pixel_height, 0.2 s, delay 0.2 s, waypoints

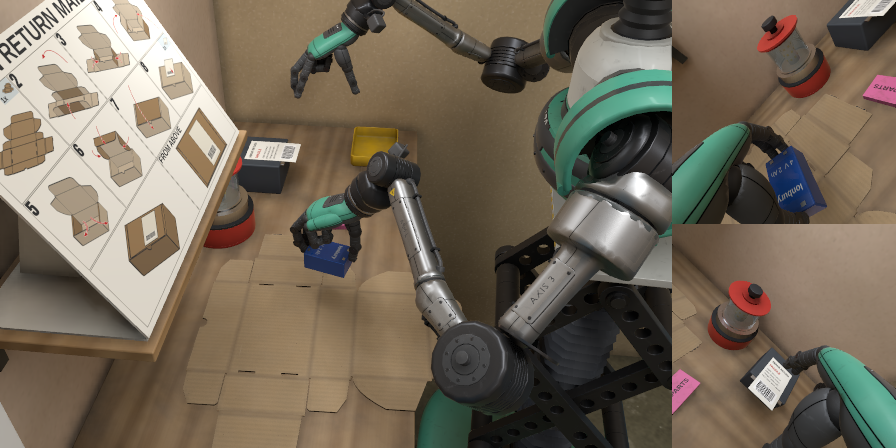R -18 597 1185, 0 100 0, -100 0 -8, 96, tips 15 -12 123, 23 106 124, 6 106 125, -10 40 66, -21 39 60. L -9 723 836, -2 100 0, 94 2 -35, 70, tips 15 -5 125, 24 -91 125, 5 -91 125, -10 -43 56, -22 -42 51. Base. Camera 839, 0 62 78, 100 0 0

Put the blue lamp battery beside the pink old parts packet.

R326089241500500500500t500500500i500500500m500500500r500500500l500500500 L358227081500495499485t500485500i499507501m500507499r501501501l501502501 B499500500
